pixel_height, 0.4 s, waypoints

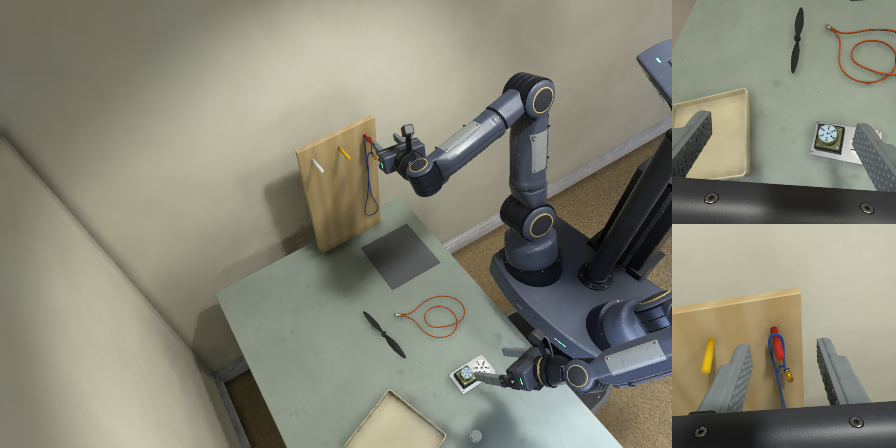R 36 905 945, -34 31 89, 93 0 36, 50. L 256 1168 434, -66 65 38, 71 36 61, 110. Base. Camera 1425, -8 79 60, 99 11 0

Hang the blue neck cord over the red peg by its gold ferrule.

R386141521500500500501 L493363257 B500500500
